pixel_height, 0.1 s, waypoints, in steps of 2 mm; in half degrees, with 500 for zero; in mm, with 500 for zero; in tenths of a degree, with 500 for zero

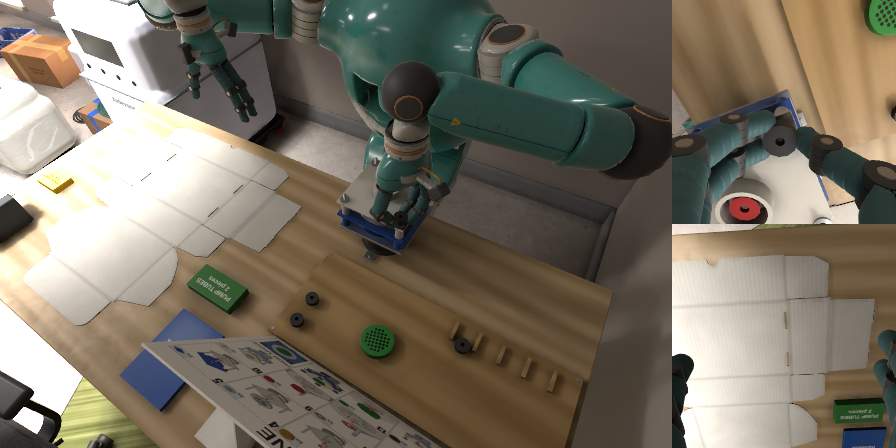R -262 449 709, 0 100 0, 83 0 -56, 126, tips 0 -75 146, 12 74 147, -12 74 147. L 73 517 443, 0 100 0, -85 0 -53, 13, tips 0 15 145, 12 -14 146, -12 -16 146. Base. Camera 1406, -5 77 64, 100 7 0

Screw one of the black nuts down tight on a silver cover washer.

R220101479500500500500 L398215445500551500487t500501500i500499500m500499500 B499500500
